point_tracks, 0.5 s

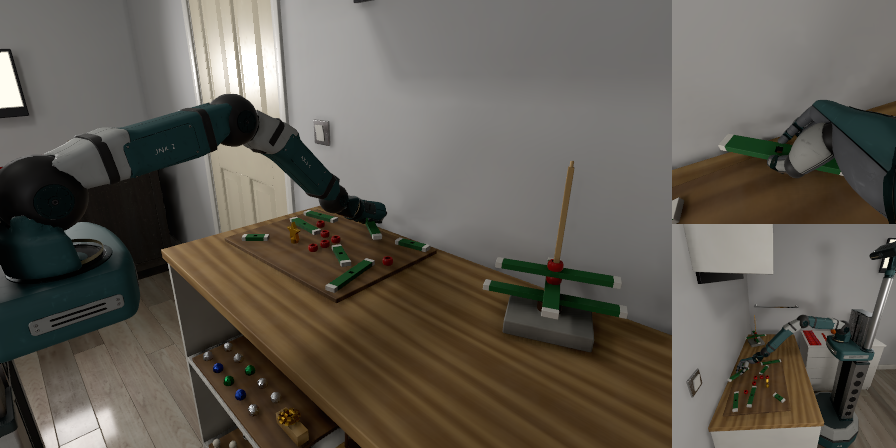R 103 -11 1293, -2 36 93, 100 -5 4, 12, tips 15 28 124, 15 64 125, 7 45 63. Base. Camera 1322, -4 -94 -35
0: (373.0, 203.4, 1.181)
1: (363.8, 219.7, 1.292)
2: (374.3, 219.1, 1.293)
3: (0.015, 0.028, 0.124)
4: (0.015, 0.064, 0.125)
5: (0.007, 0.045, 0.063)
base: (0.000, 0.000, 0.000)

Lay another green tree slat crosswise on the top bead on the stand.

0: (386.3, 182.0, 1.067)
1: (380.3, 203.0, 1.178)
2: (387.6, 202.8, 1.177)
3: (0.016, 0.039, 0.121)
4: (0.017, 0.054, 0.123)
